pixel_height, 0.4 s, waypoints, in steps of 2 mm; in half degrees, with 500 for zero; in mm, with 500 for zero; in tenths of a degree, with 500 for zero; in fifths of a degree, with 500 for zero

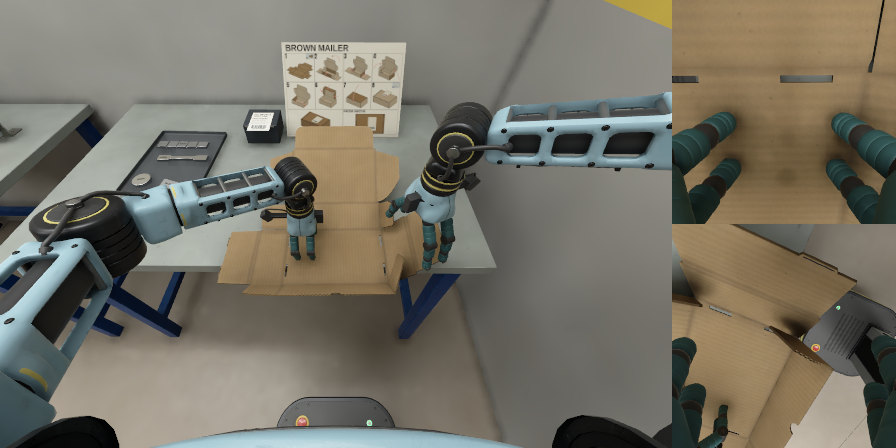R 157 422 306, -4 100 0, 40 2 -92, 112, tips 18 -66 131, 19 66 131, -19 67 131, -19 -66 131. L -78 566 379, 1 100 0, 0 0 100, 62, tips 19 39 131, 19 -39 131, -19 -39 131, -19 39 131. Base. Head 0 52. Camera 1433, 0 79 61, 100 0 0

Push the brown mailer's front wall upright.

R380256486498546496500t500500500i500500500m500500500r500500500 L305245428500500500501t500499500i500498500m500502500r500500501 B500500500
